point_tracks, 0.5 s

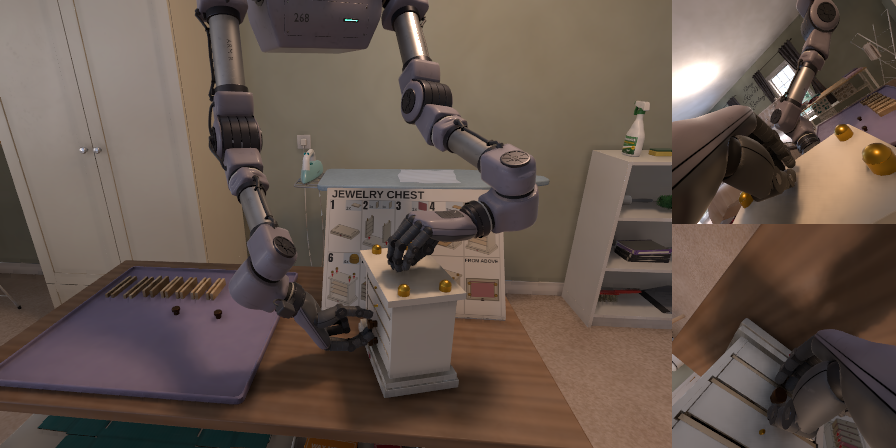R 56 189 709, 98 -8 15, 2 94 35, 26, tips 15 26 124, 22 67 125, 5 68 125, -11 40 65, -27 38 59. L 113 68 675, -56 81 20, 81 48 32, 0, tips 15 -41 123, 21 -56 126, 5 -56 125, -12 -56 122, -30 -58 110. Base. Camera 1329, -2 -94 -35
0: (301.1, 331.5, 0.690)
1: (365.0, 313.1, 0.701)
2: (364.8, 333.9, 0.717)
3: (0.015, 0.026, 0.124)
4: (0.022, 0.067, 0.125)
5: (0.005, 0.068, 0.125)
6: (-0.011, 0.040, 0.065)
7: (-0.027, 0.038, 0.059)
10: (439.1, 206.5, 0.651)
11: (402.4, 263.9, 0.678)
12: (393.7, 258.7, 0.671)
13: (0.015, -0.041, 0.123)
14: (0.021, -0.056, 0.126)
15: (0.005, -0.056, 0.125)
16: (-0.012, -0.056, 0.122)
17: (-0.030, -0.058, 0.110)
base: (0.000, 0.000, 0.000)

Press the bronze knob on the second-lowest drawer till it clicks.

0: (292.4, 332.4, 0.688)
1: (356.7, 313.9, 0.699)
2: (356.7, 334.8, 0.715)
6: (-0.011, 0.040, 0.066)
10: (438.2, 209.6, 0.655)
11: (408.8, 270.7, 0.687)
12: (386.5, 257.8, 0.670)
13: (0.006, -0.009, 0.126)
14: (0.021, -0.056, 0.125)
